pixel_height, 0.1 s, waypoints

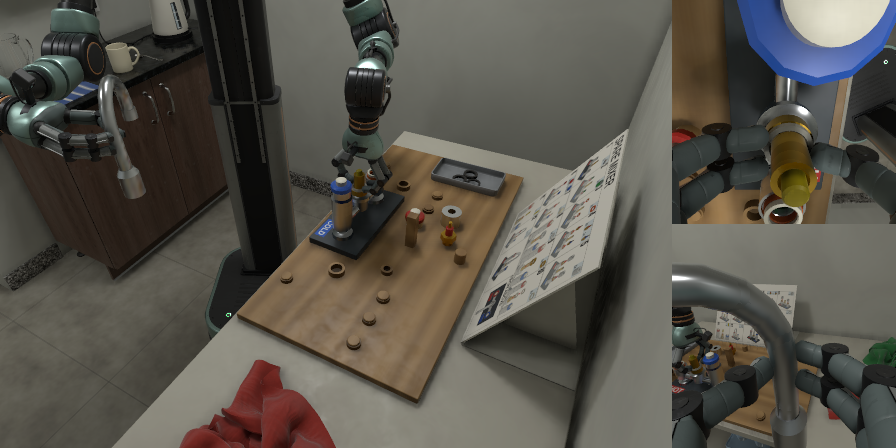R -353 350 640, 97 17 -18, -19 0 -98, 13, tips 0 -15 144, 12 15 145, -12 14 145. L 36 605 860, -3 100 5, -86 -5 52, 26, tips 0 26 130, 12 -18 131, -12 -17 131. Base. Camera 717, -2 64 77, 100 3 0

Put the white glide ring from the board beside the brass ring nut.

R109137368500500500487t500531482i500471485m500470484 L360184116500500500518t500506500i500489500m500488500 B500500500
